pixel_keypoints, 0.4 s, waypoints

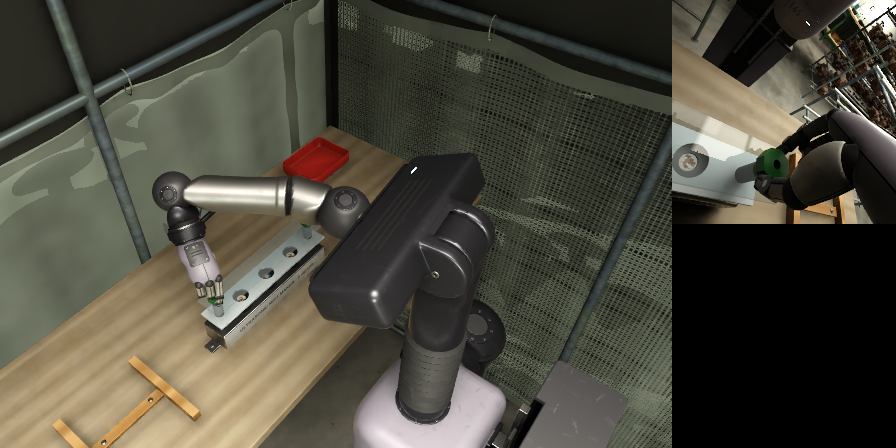R -220 127 1073, 1 71 70, 45 63 -64, 14, tips 14 21 104, 13 58 105, 6 38 53, -9 36 46. Base. Camera 977, -1 -71 -71

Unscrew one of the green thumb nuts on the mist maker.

R369537499378591502382614498t499498500i499502500m500500500r500500500 B500500500
